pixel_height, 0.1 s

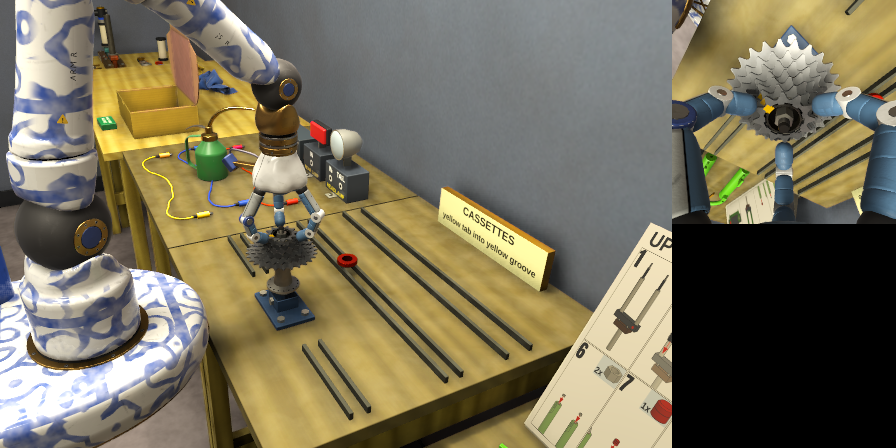R -84 450 823, 0 100 0, 78 0 63, 55, tips 0 -34 137, 31 18 137, -31 18 137. Base. Camera 603, 1 46 89, 100 -2 0

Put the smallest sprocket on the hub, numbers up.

R280230159500500500496t500503497i497499499m503498499 B500500500
